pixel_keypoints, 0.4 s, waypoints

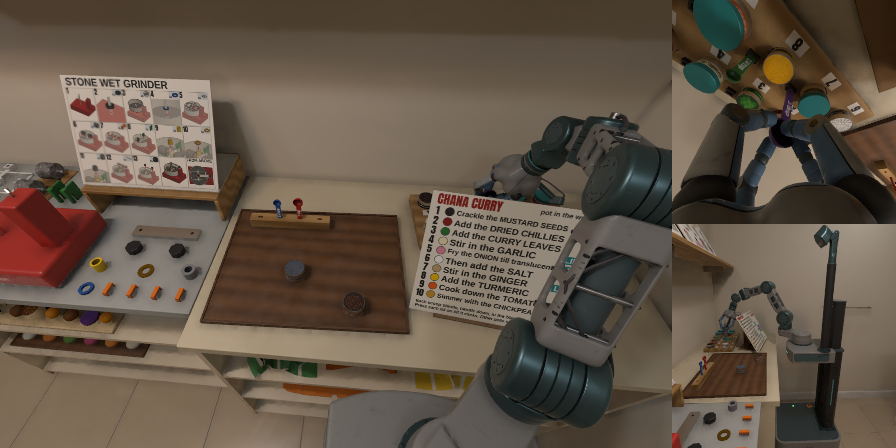R 421 -76 829, -12 35 93, -99 -12 -9, 34, tips 0 -26 157, 7 0 156, 0 27 157, -28 0 157. Base. Head 5 48. Camera 1567, 0 -67 -74

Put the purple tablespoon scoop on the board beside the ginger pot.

R680426507657460505644457507t500511496i492501496m499481491r516501493 B500500500 E499500
